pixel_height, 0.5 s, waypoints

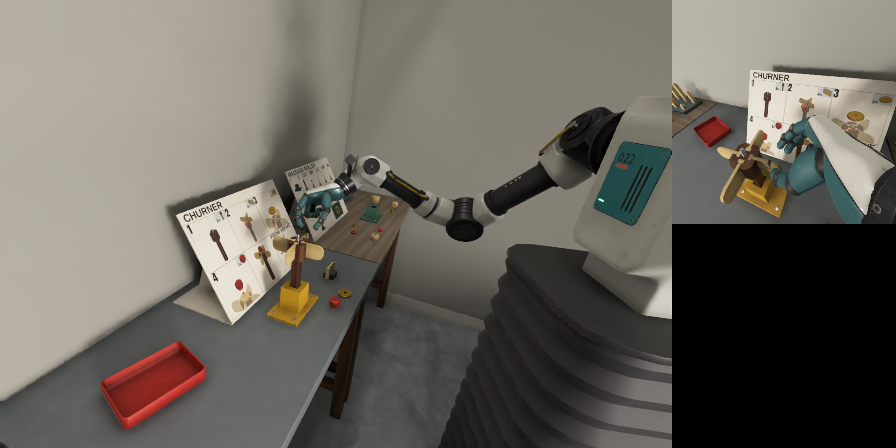R -39 336 789, -19 77 -61, -96 0 29, 30, tips 15 25 124, 23 70 125, 7 70 125, -10 40 66, -21 39 60. Base. Camera 563, 4 38 92, 99 -11 0

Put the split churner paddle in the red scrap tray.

R307225223500500500503t500497500i500501500m500501500r500500500l501500500 B500500500
